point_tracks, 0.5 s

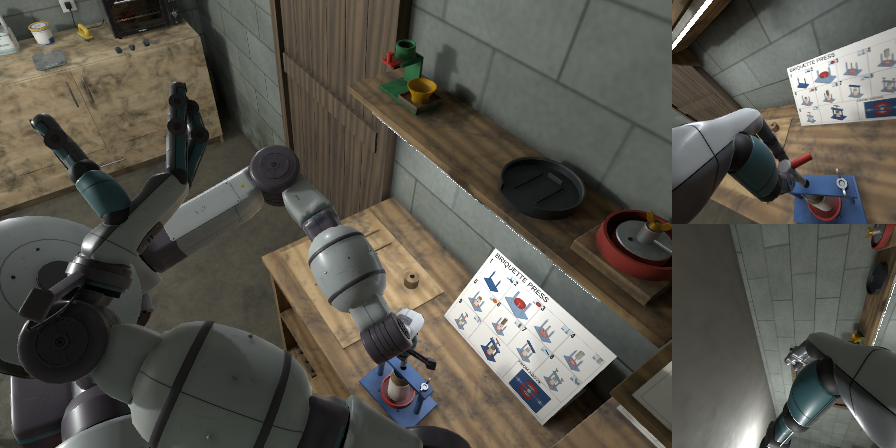R -246 -125 506, -36 -93 5, 88 -32 36, 119, tips 21 -14 152, 30 130 154, 6 130 155. L 178 315 1142, 4 69 72, -41 67 -62, 8, tips 22 -36 153, 24 -75 155, 9 -55 79. Base. Camera 1331, -1 -68 -73
0: (152.7, 211.3, 0.501)
1: (48.1, 127.4, 0.481)
2: (178.1, 98.6, 0.531)
3: (0.021, -0.014, 0.152)
4: (0.030, 0.130, 0.154)
5: (0.006, 0.130, 0.155)
10: (408.8, 321.6, 1.056)
11: (403.4, 351.5, 1.134)
12: (406.9, 342.2, 1.151)
13: (0.022, -0.036, 0.153)
14: (0.024, -0.075, 0.155)
15: (0.009, -0.055, 0.079)
base: (0.000, 0.000, 0.000)

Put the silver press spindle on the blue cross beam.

0: (152.3, 210.8, 0.501)
1: (47.7, 127.0, 0.482)
2: (177.7, 98.2, 0.532)
10: (408.3, 323.3, 1.063)
11: (403.7, 352.4, 1.142)
12: (406.2, 345.8, 1.154)
13: (0.025, -0.054, 0.148)
14: (0.027, -0.056, 0.149)
